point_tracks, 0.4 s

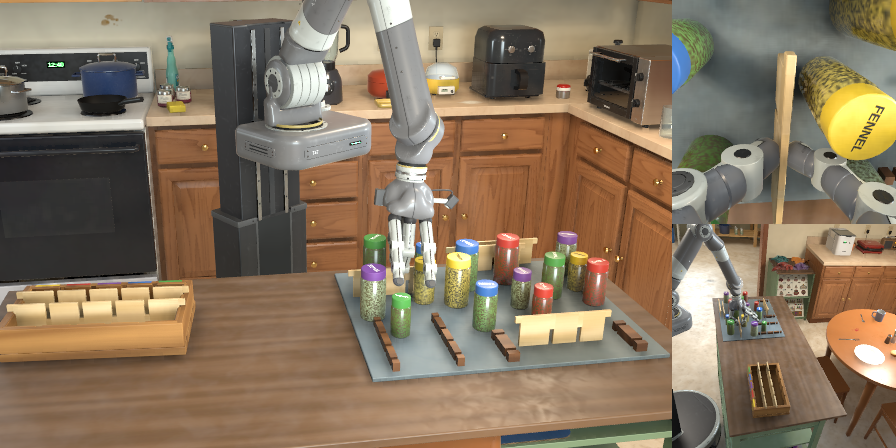R 125 83 1476, -10 97 23, 14 24 -96, 1, tips 0 -14 176, 30 122 159, 0 10 178, -30 123 159. Base. Camera 660, 0 -94 -35
0: (405.6, 206.1, 1.449)
1: (397.0, 263.6, 1.486)
2: (399.3, 266.6, 1.466)
3: (0.000, -0.014, 0.176)
4: (0.030, 0.122, 0.159)
5: (0.000, 0.010, 0.178)
6: (-0.030, 0.123, 0.159)
base: (0.000, 0.000, 0.000)

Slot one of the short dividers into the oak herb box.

0: (406.0, 191.5, 1.439)
1: (397.3, 249.9, 1.475)
2: (399.6, 252.6, 1.456)
3: (0.000, 0.007, 0.166)
4: (0.030, 0.110, 0.169)
5: (0.000, -0.021, 0.160)
6: (-0.030, 0.110, 0.169)
